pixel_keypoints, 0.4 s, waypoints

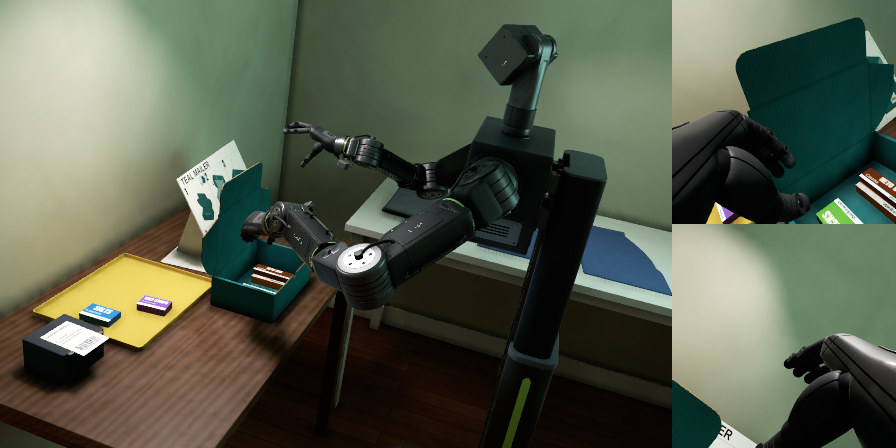R -109 -205 1730, -83 34 44, -44 -88 -17, 81, tips 13 -10 103, 18 89 104, 3 90 105, -11 90 102, -24 88 86. L -176 32 1564, -4 57 82, 81 50 -31, 24, tips 13 -21 105, 18 -58 105, 3 -58 106, -10 -59 103, -23 -60 92. Base. Camera 913, 13 -91 -40

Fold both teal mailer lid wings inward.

R469404476436450476422396473t500500500i500500500m500500500r500500500l500500500 L381499457394529473379522465m500500500l500500500 B500500500
